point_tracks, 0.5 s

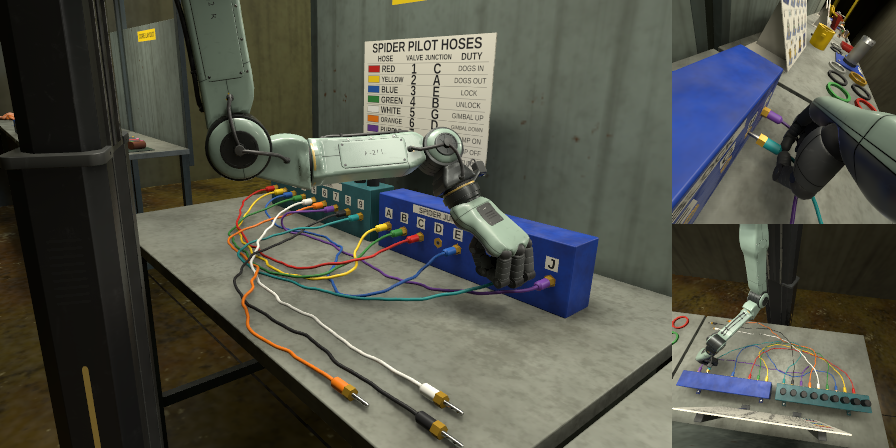R 292 109 897, 11 90 42, 60 28 -75, 0, tips 22 44 128, 26 64 130, 8 53 88, -14 49 78. Base. Camera 415, 0 -96 -29
0: (501.9, 223.4, 0.846)
1: (495.1, 282.2, 0.904)
2: (504.7, 286.4, 0.889)
3: (0.022, 0.044, 0.128)
4: (0.026, 0.064, 0.130)
5: (0.008, 0.053, 0.088)
6: (-0.014, 0.049, 0.078)
base: (0.000, 0.000, 0.000)

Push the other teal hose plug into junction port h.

0: (507.9, 221.3, 0.856)
1: (500.9, 279.6, 0.915)
2: (510.4, 283.7, 0.900)
3: (0.024, 0.062, 0.119)
4: (0.028, 0.047, 0.121)
5: (0.008, 0.053, 0.080)
6: (-0.014, 0.050, 0.072)
base: (0.000, 0.000, -0.001)
